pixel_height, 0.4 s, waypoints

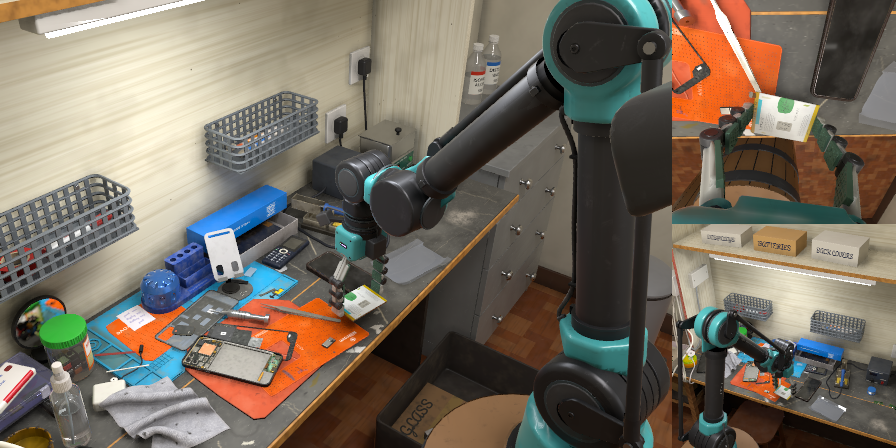R 58 745 926, 0 100 1, 75 -1 66, 86. Camera 795, 1 53 85, 100 -2 0

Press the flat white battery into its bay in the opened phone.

R309314053501549501490
